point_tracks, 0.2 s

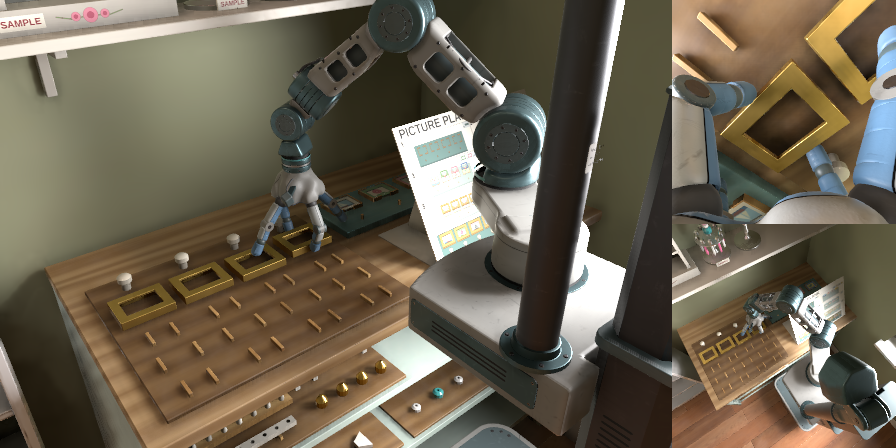R -75 25 1237, 3 88 48, -60 -37 71, 78, tips 0 -49 157, 111 0 148, 0 49 157, -112 0 147. Base. Camera 645, -4 -88 -48
0: (296.8, 184.1, 1.179)
1: (313.4, 243.2, 1.202)
2: (288.2, 226.0, 1.272)
3: (0.000, -0.049, 0.157)
4: (0.111, 0.000, 0.148)
5: (0.000, 0.049, 0.157)
6: (-0.112, 0.000, 0.147)
base: (0.000, 0.000, 0.000)

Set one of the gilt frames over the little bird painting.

0: (301.8, 170.8, 1.177)
1: (316.3, 228.9, 1.205)
2: (294.6, 214.9, 1.264)
3: (0.000, -0.046, 0.157)
4: (0.109, 0.000, 0.150)
5: (0.000, 0.043, 0.156)
6: (-0.110, 0.000, 0.150)
